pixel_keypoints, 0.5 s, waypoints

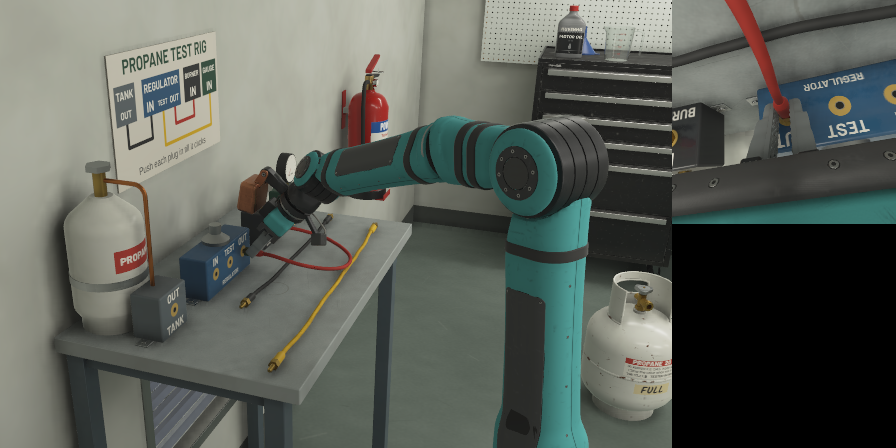R -167 52 1499, -62 63 47, -32 34 -88, 13. Camera 1499, 1 -93 -36

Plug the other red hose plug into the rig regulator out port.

R451481501419533497415538505
